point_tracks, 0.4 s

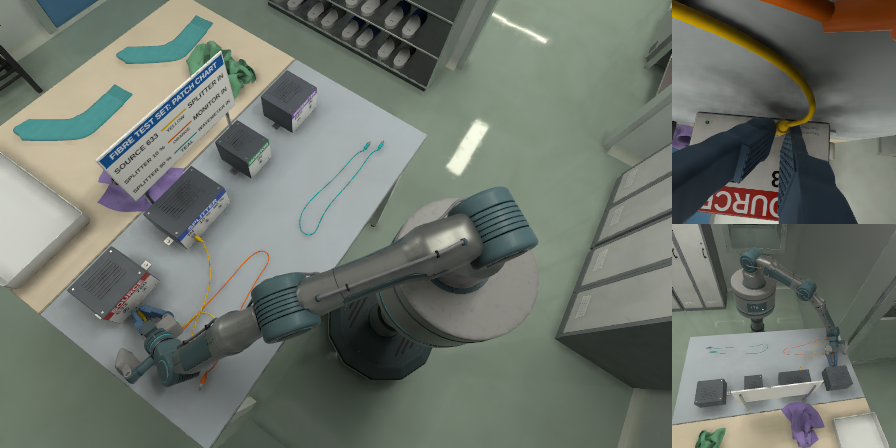R -544 250 995, -72 -33 61, -66 58 -47, 10. Base. Camera 1082, 8 -38 -92
0: (155.4, 336.5, 0.922)
1: (142.1, 310.1, 1.002)
2: (132.2, 317.6, 0.988)
base: (0.000, 0.000, 0.000)

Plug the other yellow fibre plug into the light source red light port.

0: (152.3, 335.3, 0.886)
1: (135.2, 311.2, 0.963)
2: (127.3, 319.4, 0.952)
